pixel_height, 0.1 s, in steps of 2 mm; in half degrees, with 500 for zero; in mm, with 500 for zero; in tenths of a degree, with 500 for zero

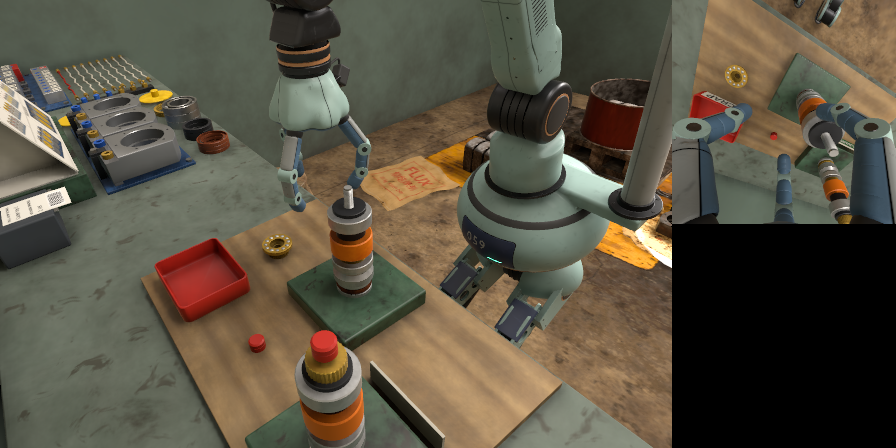R -49 306 508, -2 100 0, 57 1 -82, 81, tips 0 -49 146, 42 24 146, -42 24 146. Base. Camera 1365, -4 60 80, 100 7 0

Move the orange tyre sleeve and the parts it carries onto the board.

R336175540500500499501t500500500i500500500m499500500 B500500500
